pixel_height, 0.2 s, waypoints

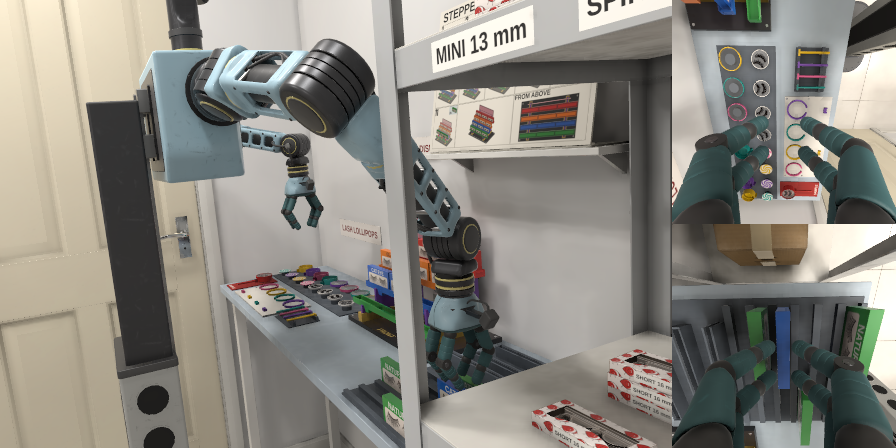R 164 373 798, 0 100 0, -92 0 -40, 16, tips 19 -17 131, 19 16 131, -19 16 131, -19 -16 131. L -111 206 1498, 1 100 0, -91 1 -42, 32, tips 19 24 131, 19 -24 132, -19 -25 132, -19 24 131. Base. Camera 451, -1 14 99, 100 9 0

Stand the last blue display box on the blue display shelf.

R459373078500500500501t500500500i500500500m500500500r500500500 L303222245500500500499t500500500i500500500m500500500r500500500 B499500500
